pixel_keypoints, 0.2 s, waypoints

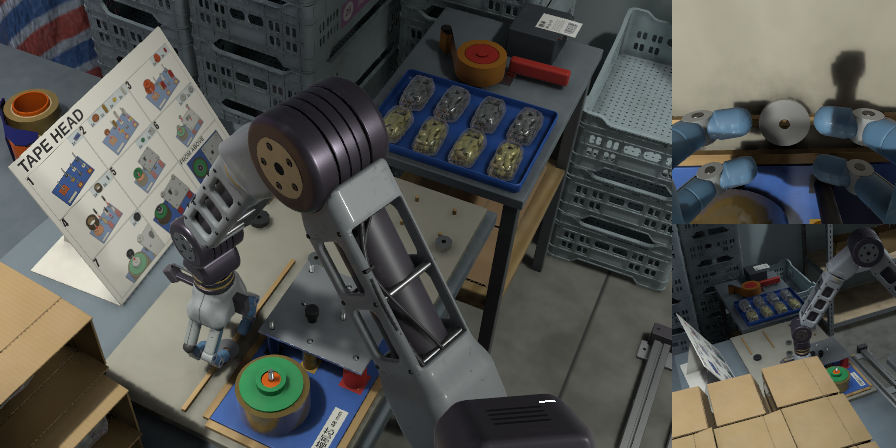R -176 185 1374, 0 69 72, 46 -64 61, 37, tips 19 -27 131, 18 26 130, -18 27 130, -18 -27 130. Base. Camera 1169, 0 -69 -72

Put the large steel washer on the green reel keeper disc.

R380604502377697501399654503t500500499i500500500m500500500r500500500 B500500500
